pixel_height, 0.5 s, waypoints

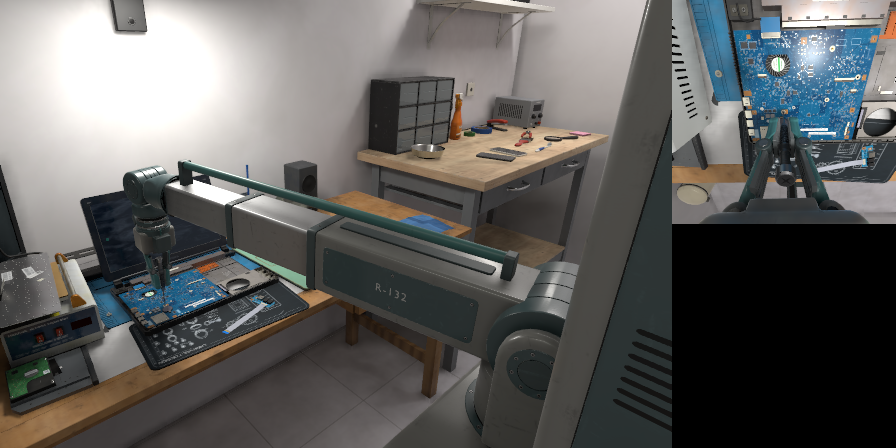R -394 492 852, -4 100 4, 72 0 70, 9. Base. Camera 576, 0 38 92, 100 -1 0

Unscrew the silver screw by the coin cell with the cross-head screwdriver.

R159280083501500498491 B500500500
